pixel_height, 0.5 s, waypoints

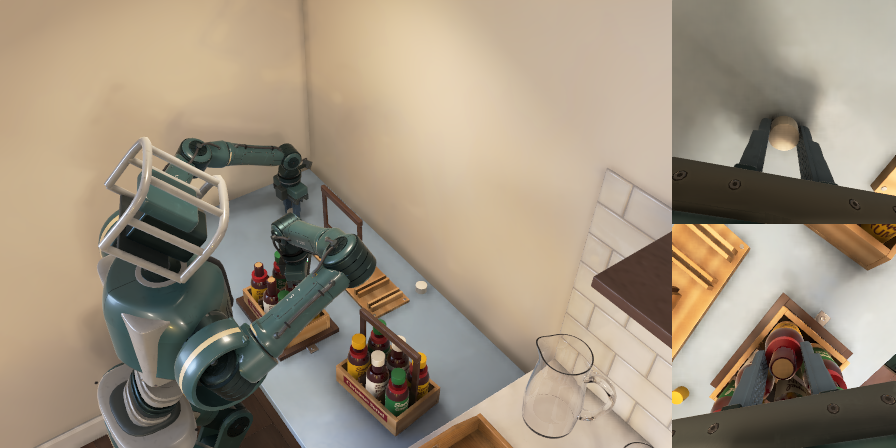R -96 1307 1236, 17 98 -1, -7 0 -100, 38. L -160 1425 1678, 0 100 0, 66 0 -76, 30. Base. Camera 1440, -1 66 75, 100 2 0

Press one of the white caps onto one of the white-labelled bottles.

R306291130500500500515 L291211015500500500490 B500499500
